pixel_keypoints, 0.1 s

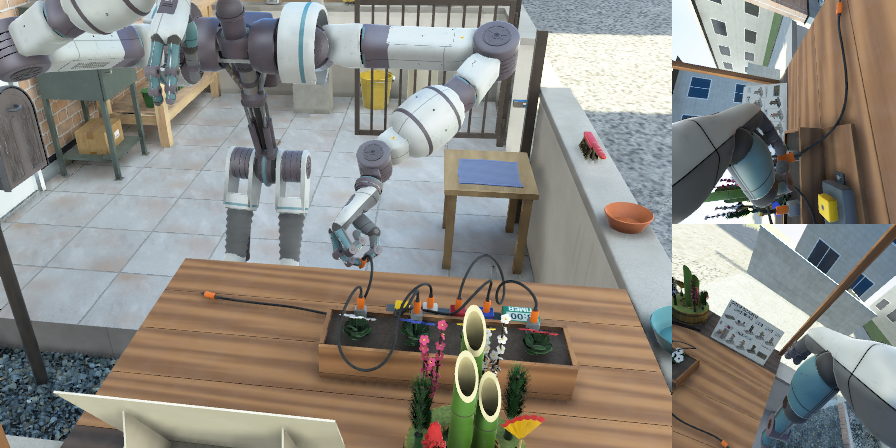R -304 -275 1216, 1 87 49, -19 48 -85, 119, tips 21 -14 152, 30 130 154, 6 130 155. L 63 90 1393, 35 92 -18, 84 -22 49, 1, tips 24 -41 133, 28 -69 136, 9 -56 78. Camera 926, -2 -87 -50

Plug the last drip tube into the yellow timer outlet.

R337196500 L523503507548568490544571493t502488495i502511494m500500500
